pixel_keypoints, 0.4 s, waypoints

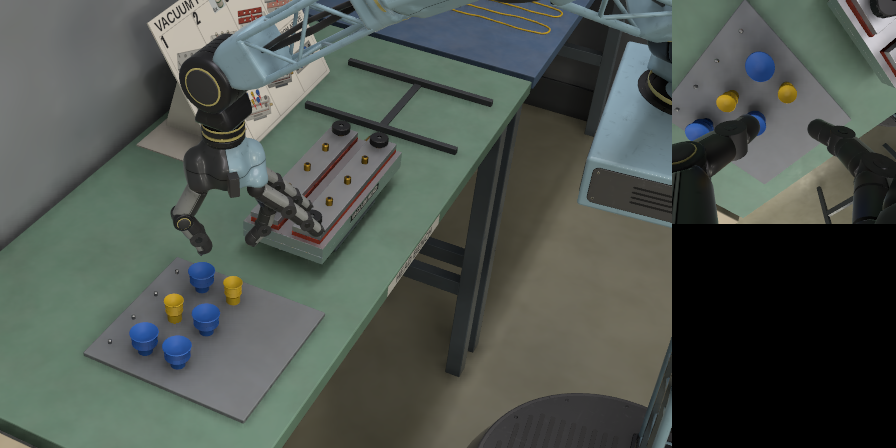R -158 19 1593, -2 78 63, 96 -16 24, 48, tips 0 -37 176, 30 124 157, 0 35 178, -30 125 157. Base. Camera 1144, 5 -78 -62

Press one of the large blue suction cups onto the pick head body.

R368496490348600489396584492t500500500i500500500m500500500r500500500 B500500500
